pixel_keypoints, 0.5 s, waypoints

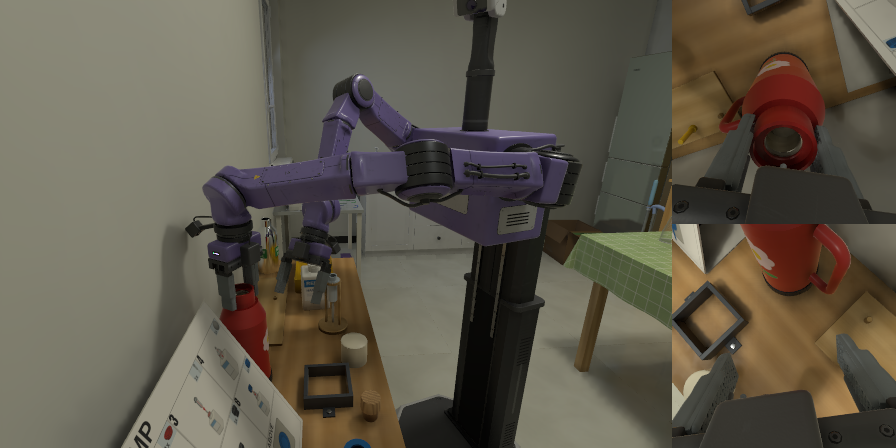R -90 162 842, -26 95 -17, -86 -15 49, 94. L -188 141 707, 1 95 31, -47 28 -84, 53. Base. Camera 564, -1 -95 -31

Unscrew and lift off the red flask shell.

R476527500482609500442592500 L415521510409616516430595504 B500500500
